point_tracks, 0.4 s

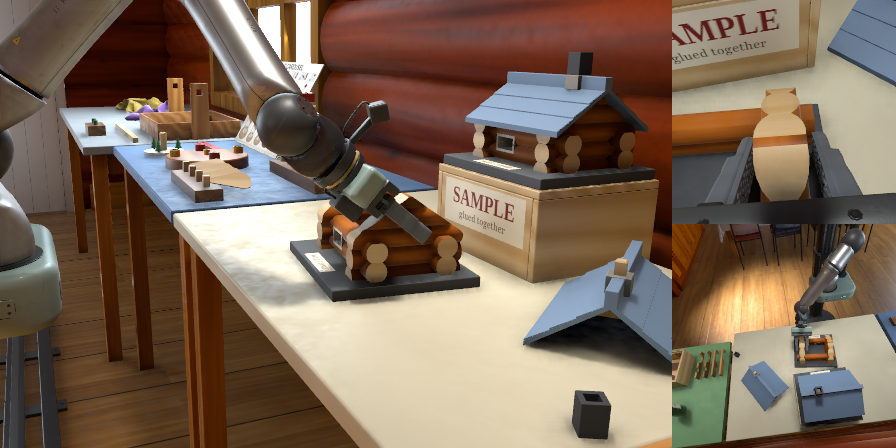R 104 5 934, 73 57 37, 29 23 -93, 44. Base. Camera 317, 1 -97 -25
0: (347.2, 173.7, 0.890)
1: (402.6, 221.2, 0.964)
2: (421.0, 232.4, 0.905)
base: (0.000, 0.000, 0.000)

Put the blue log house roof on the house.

0: (347.4, 162.0, 0.887)
1: (402.9, 210.6, 0.961)
2: (421.4, 221.2, 0.901)
